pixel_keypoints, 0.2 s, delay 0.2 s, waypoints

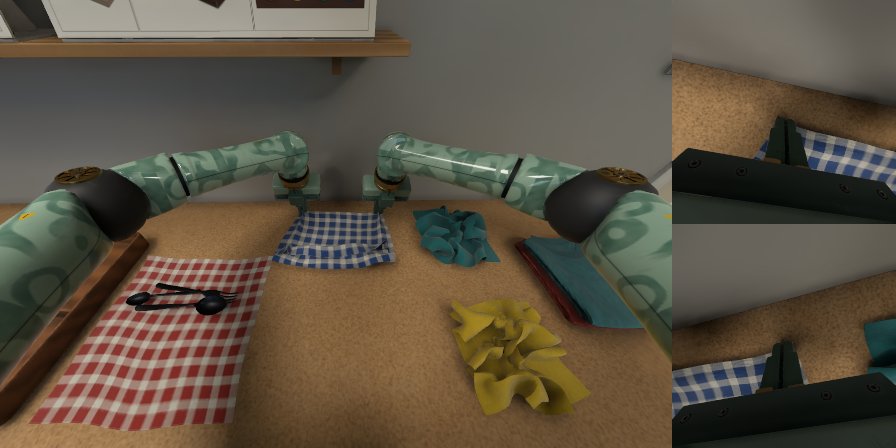R 120 -42 633, -1 47 88, 100 2 0, 2. L -94 -47 635, 0 48 88, 100 0 -1, 2. Base. Head 0 46. Camera 1266, 0 -70 -72

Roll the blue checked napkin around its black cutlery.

R550430472535473475546473475 L456427461469471467458471467 B500500500
